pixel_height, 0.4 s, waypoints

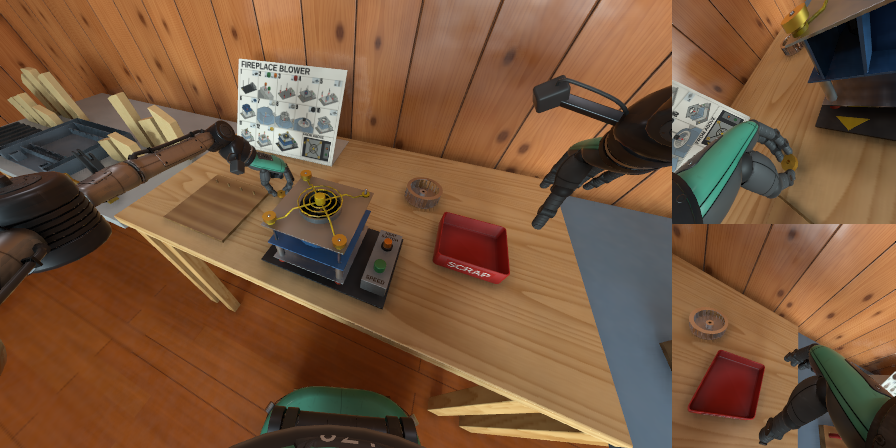R 348 261 275, 0 100 0, 63 0 78, 96, tips 15 -12 123, 21 106 124, 4 106 125, -13 107 122, -28 104 102. L -176 450 526, 0 100 1, -90 0 -43, 18, tips 14 -31 124, 24 -66 125, 6 -63 125, -10 -43 56, -22 -42 51. Base. Head 4 41. Camera 481, -1 75 66, 100 1 0

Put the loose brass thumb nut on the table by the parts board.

R545200220 L280194017500500500485t501493498i499504499m500504499r500500500l500500500 B500500500
